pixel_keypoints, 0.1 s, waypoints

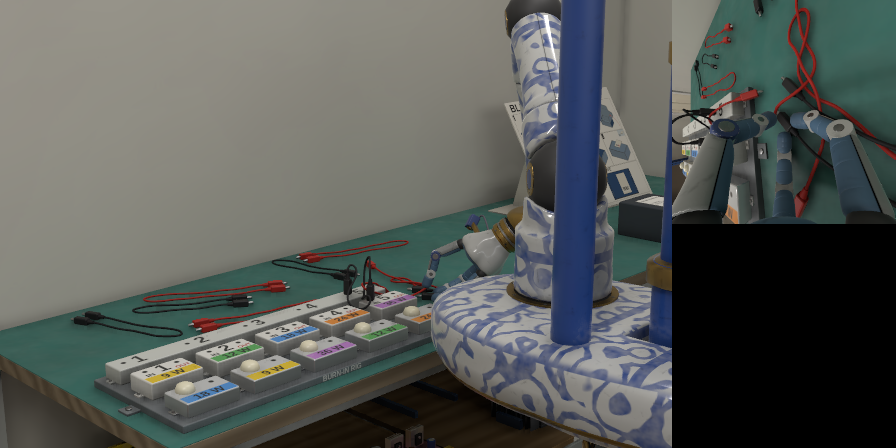R 180 118 1910, -75 60 28, 64 76 8, 19, tips 0 -18 146, 14 9 146, -15 9 146. Base. Camera 599, -2 -97 -24

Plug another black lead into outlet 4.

R651532499590578499606606499t500500500i502501501m499501500 B500500500
